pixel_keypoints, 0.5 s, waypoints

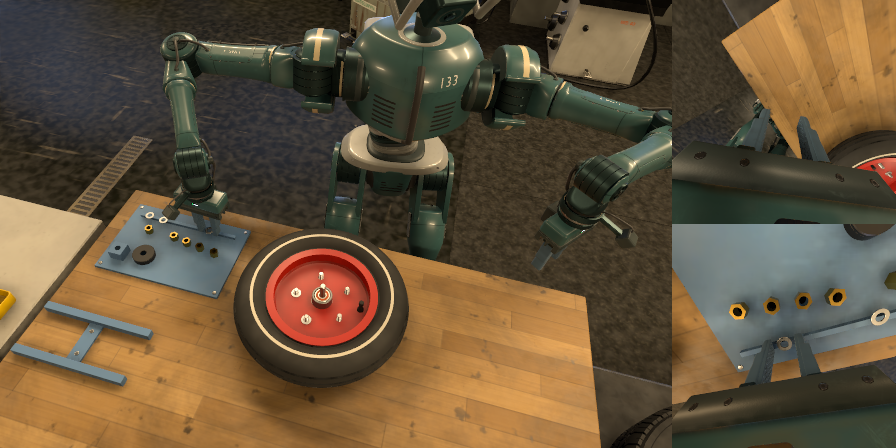R -306 10 1112, -4 65 76, -95 -27 18, 30. L 407 64 890, -6 65 76, -82 40 -40, 39. Base. Camera 894, 5 -65 -76

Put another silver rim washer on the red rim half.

R364452501377507503370503498 L737487500 B500500500
